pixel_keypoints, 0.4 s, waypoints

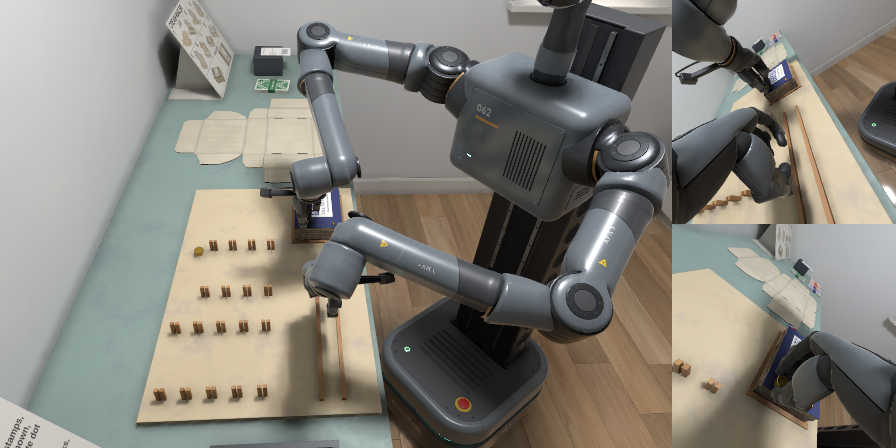R -76 -12 1151, -3 76 65, -3 -65 76, 16, tips 17 31 124, 25 63 124, 6 62 125, -13 40 66. L -16 150 955, -2 75 66, 28 64 -72, 12, tips 17 -26 107, 26 -67 109, 6 -44 74, -13 -40 67. Base. Camera 814, 3 -76 -65

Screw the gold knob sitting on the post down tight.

R465429501464494507469488494t501512496i500495499m500494497r500500497 L491549500t500501500i500500500m500500500r500500500 B500500500
